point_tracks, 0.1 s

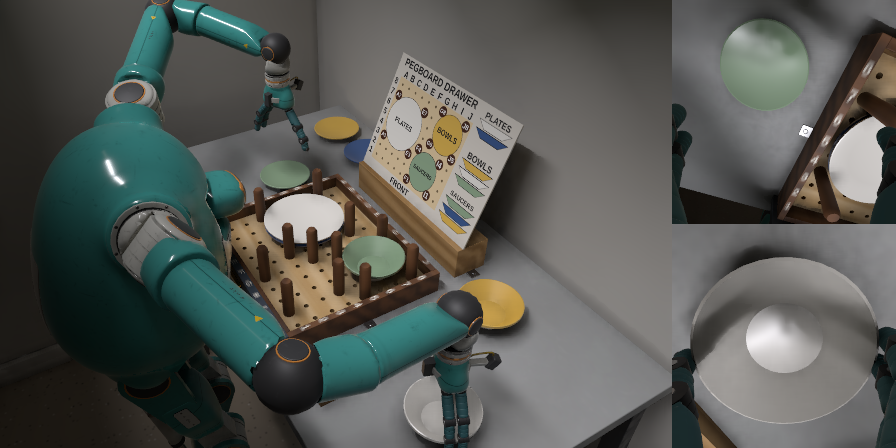R 188 322 1086, 0 79 61, 15 61 -78, 126, tips 0 -78 144, 12 78 144, -12 76 145. L -138 -227 1591, 1 78 63, 74 41 -53, 126, tips 0 83 141, 12 -82 142, -12 -82 142. Base. Camera 974, -2 -78 -62
0: (449.5, 361.7, 1.012)
1: (430.8, 373.1, 1.143)
2: (454.4, 443.1, 1.029)
3: (0.000, -0.078, 0.144)
4: (0.012, 0.078, 0.144)
5: (-0.012, 0.076, 0.145)
10: (277.8, 92.2, 1.515)
11: (301.5, 144.5, 1.552)
12: (261.9, 125.4, 1.629)
13: (0.000, 0.083, 0.141)
14: (0.012, -0.082, 0.142)
15: (-0.012, -0.082, 0.142)
base: (0.000, 0.000, 0.000)

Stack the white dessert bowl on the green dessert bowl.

0: (449.6, 361.7, 1.012)
1: (431.2, 374.2, 1.141)
2: (453.9, 441.7, 1.030)
3: (0.000, -0.073, 0.144)
4: (0.012, 0.066, 0.146)
5: (-0.012, 0.071, 0.145)
10: (277.9, 92.2, 1.515)
11: (301.5, 144.6, 1.552)
12: (261.9, 125.4, 1.629)
